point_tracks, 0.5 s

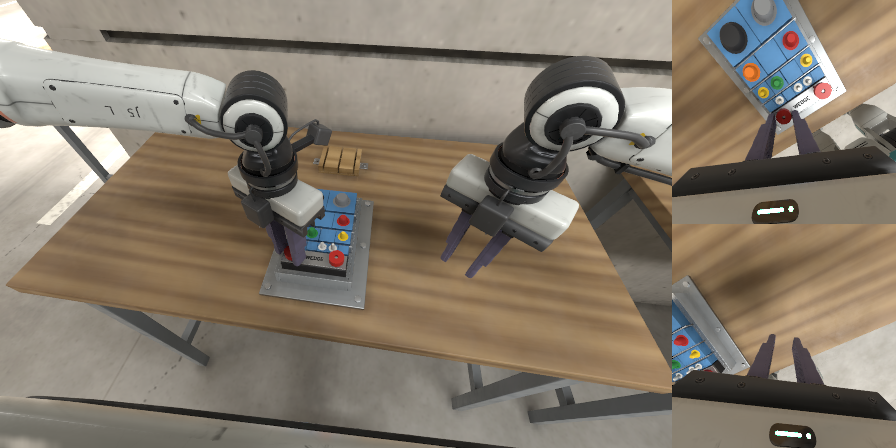R 200 58 438, 0 62 78, 73 53 -43, 32. L -81 48 478, 0 62 78, 81 46 -36, 31. Base. Head 5 52. Camera 491, 0 -62 -78
0: (493.9, 210.1, 0.343)
1: (445.2, 250.0, 0.449)
2: (475.3, 269.2, 0.426)
10: (277.8, 204.0, 0.384)
11: (300.0, 257.5, 0.469)
12: (278.3, 243.3, 0.487)
base: (0.000, 0.000, 0.000)
head: (0.095, 0.899)

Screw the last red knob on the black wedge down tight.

0: (493.9, 210.0, 0.343)
1: (445.2, 249.9, 0.449)
2: (475.3, 269.2, 0.426)
10: (280.7, 204.3, 0.384)
11: (301.5, 246.7, 0.483)
12: (280.7, 254.7, 0.473)
